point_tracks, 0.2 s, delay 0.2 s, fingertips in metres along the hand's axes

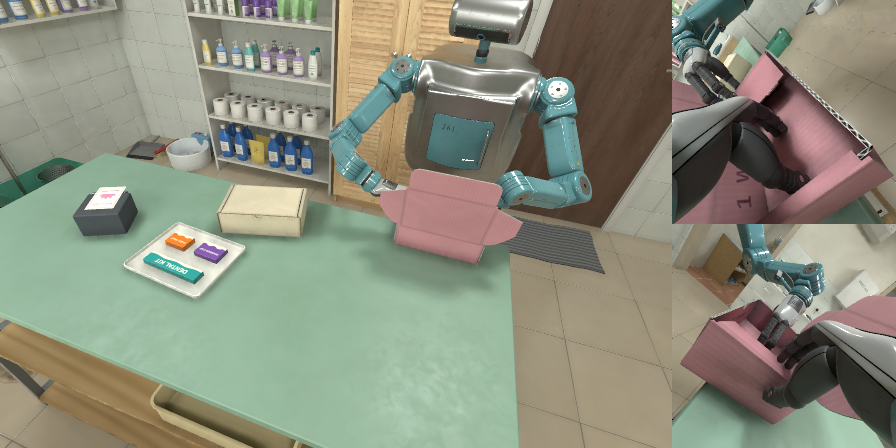R 203 -17 1016, 33 82 47, 86 -6 -50, 41, tips 15 18 125, 21 74 126, 4 74 125. L 345 38 1033, -7 83 56, 94 24 -24, 70, tips 15 -5 125, 20 -88 125, 4 -92 125. Base. Camera 1465, 3 -78 -63
0: (394.4, 180.9, 0.960)
1: (394.7, 217.8, 1.032)
2: (414.9, 216.3, 1.001)
3 thumb: (0.015, 0.018, 0.125)
4 index: (0.021, 0.074, 0.126)
5 middle: (0.004, 0.074, 0.125)
10: (463.1, 200.6, 0.966)
11: (467.6, 239.5, 1.022)
12: (436.6, 232.0, 1.043)
13 thumb: (0.015, -0.005, 0.125)
14 index: (0.020, -0.088, 0.125)
15 middle: (0.004, -0.092, 0.125)
base: (0.000, 0.000, 0.000)

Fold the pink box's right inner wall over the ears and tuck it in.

0: (393.4, 185.3, 0.969)
1: (394.0, 221.6, 1.040)
2: (413.6, 220.2, 1.010)
3 thumb: (0.015, 0.019, 0.124)
5 middle: (0.004, 0.075, 0.126)
10: (462.7, 203.0, 0.970)
11: (468.1, 241.6, 1.026)
12: (435.9, 233.9, 1.048)
13 thumb: (0.015, -0.002, 0.125)
14 index: (0.021, -0.091, 0.125)
